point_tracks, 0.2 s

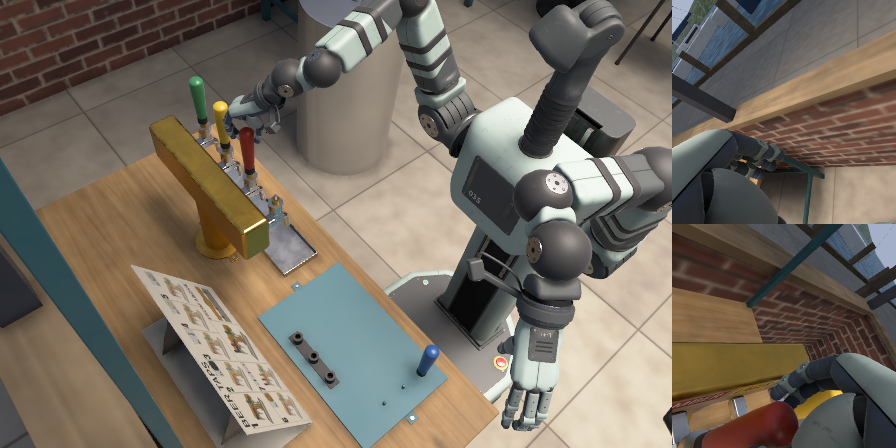R -193 -188 1173, -6 58 81, -95 -29 13, 38, tips 12 14 104, 20 65 105, 5 64 105, -8 35 53. L 224 210 723, -7 58 81, 8 -81 59, 81, tips 13 10 103, 18 -89 104, 3 -89 105, -11 -90 102. Base. Camera 1237, 7 -58 -81
0: (240.3, 91.2, 1.076)
1: (257.3, 138.4, 1.170)
2: (232.0, 130.9, 1.177)
3: (0.012, 0.014, 0.104)
4: (0.020, 0.065, 0.105)
5: (0.005, 0.064, 0.105)
6: (-0.008, 0.035, 0.053)
10: (540.2, 346.5, 0.625)
11: (502.1, 347.2, 0.752)
12: (509.9, 422.2, 0.693)
13: (0.013, 0.010, 0.103)
14: (0.018, -0.089, 0.104)
15: (0.003, -0.089, 0.105)
16: (-0.011, -0.090, 0.102)
base: (0.000, 0.000, 0.000)

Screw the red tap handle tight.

0: (240.1, 92.0, 1.075)
1: (258.3, 137.3, 1.172)
2: (231.0, 133.7, 1.173)
3: (0.013, 0.014, 0.104)
6: (-0.008, 0.034, 0.054)
10: (540.3, 348.7, 0.625)
11: (502.2, 348.9, 0.752)
12: (510.0, 424.2, 0.693)
